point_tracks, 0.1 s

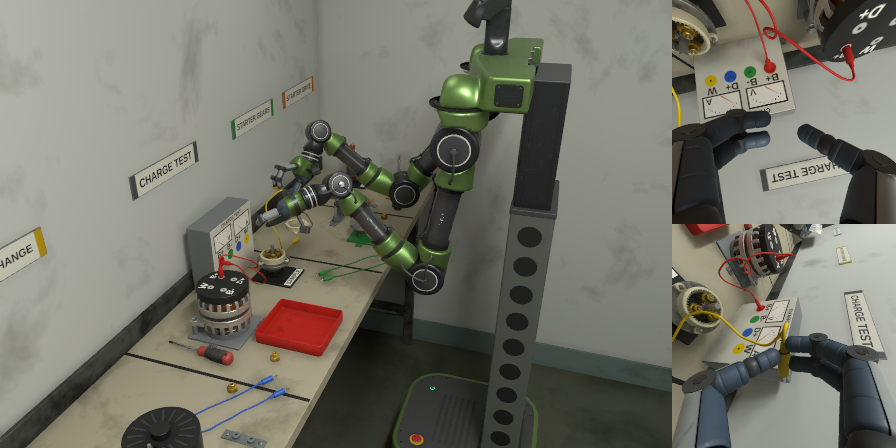R -183 -107 1808, -66 60 -46, -30 -76 -57, 5, tips 0 -12 128, 12 10 130, -12 11 130. L -206 -3 1605, -80 40 44, -42 13 -90, 26, tips 0 22 130, 12 -21 131, -12 -21 130. Base. Camera 964, -2 -90 -44
0: (302.3, 166.9, 1.863)
1: (277.3, 191.6, 1.815)
2: (274.5, 185.2, 1.801)
3: (0.000, -0.012, 0.128)
4: (0.012, 0.010, 0.130)
5: (-0.012, 0.011, 0.130)
10: (293.6, 203.4, 1.552)
11: (255.4, 222.9, 1.584)
12: (264.3, 220.7, 1.625)
13: (0.000, 0.022, 0.130)
14: (0.012, -0.021, 0.131)
15: (-0.012, -0.021, 0.130)
base: (0.000, 0.000, 0.000)

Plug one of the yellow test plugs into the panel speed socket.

0: (291.1, 180.5, 1.868)
1: (272.0, 210.3, 1.822)
2: (269.7, 206.2, 1.807)
3: (0.000, -0.003, 0.123)
4: (0.012, 0.002, 0.126)
5: (-0.012, 0.002, 0.126)
10: (293.6, 203.5, 1.552)
11: (255.3, 222.9, 1.584)
12: (264.3, 220.7, 1.625)
13: (0.000, 0.022, 0.129)
14: (0.012, -0.021, 0.130)
15: (-0.012, -0.022, 0.130)
